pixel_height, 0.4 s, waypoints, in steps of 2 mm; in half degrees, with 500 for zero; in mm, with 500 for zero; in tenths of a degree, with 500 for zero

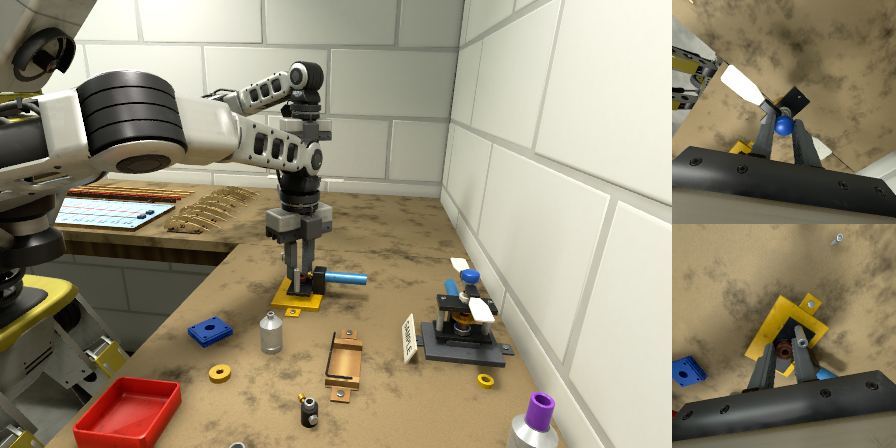R -58 314 631, -1 100 0, 77 0 63, 23. L -67 181 891, 0 100 0, 92 0 39, 23. Base. Camera 1210, 1 33 94, 100 -3 0

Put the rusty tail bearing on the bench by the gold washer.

R298248471500500500477 L304170515500500500477
